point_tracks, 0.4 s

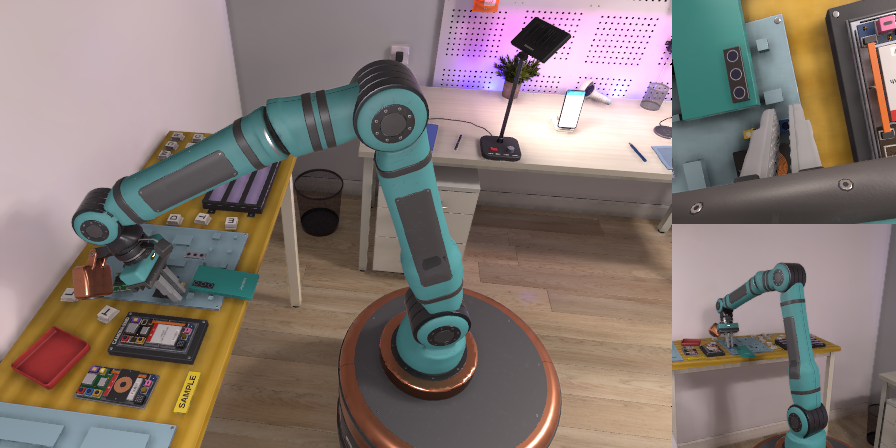R -334 144 1007, 42 71 57, -13 67 -73, 11. Camera 809, 0 -74 -67
0: (138.4, 253.2, 0.939)
1: (178.5, 286.0, 1.019)
2: (173.0, 297.3, 0.996)

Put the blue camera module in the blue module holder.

0: (138.6, 253.2, 0.940)
1: (179.0, 285.1, 1.021)
2: (172.7, 298.2, 0.995)
